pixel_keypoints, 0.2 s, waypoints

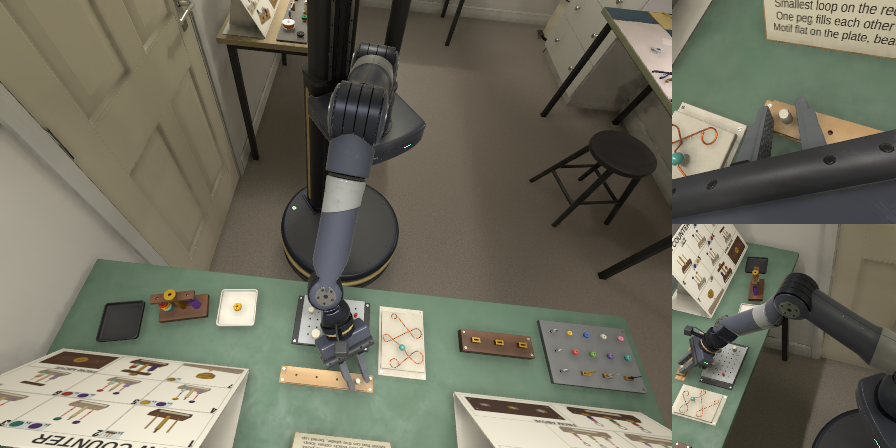R 47 337 699, 31 93 22, -89 36 -28, 26. Camera 802, 6 -52 -85

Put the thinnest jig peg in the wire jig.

R504660500525726495516733505
